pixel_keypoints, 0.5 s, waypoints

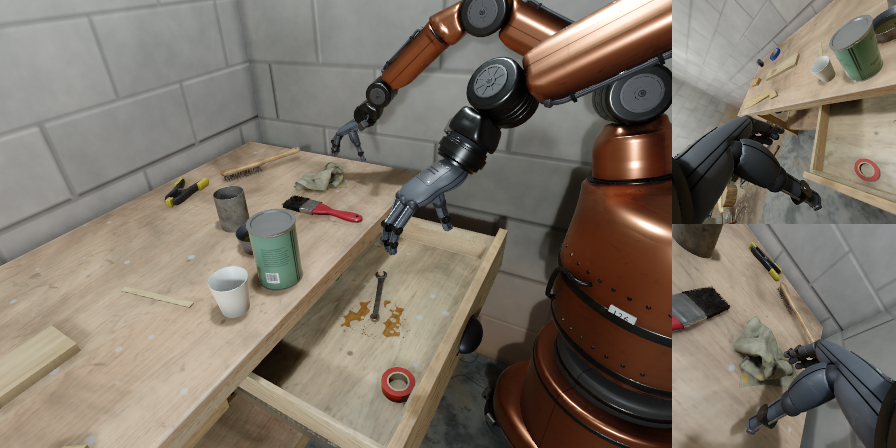R 35 -201 1172, 6 85 53, -84 -24 49, 81, tips 13 -10 103, 18 89 104, 3 90 105, -11 90 102. L 120 13 590, 7 84 53, 94 -23 24, 81, tips 13 10 103, 18 -89 104, 3 -89 105, -11 -90 102. Camera 718, -7 -84 -53

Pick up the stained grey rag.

R490350533506411534481404529t500508502i500492501m500493500r500492500 L583399500
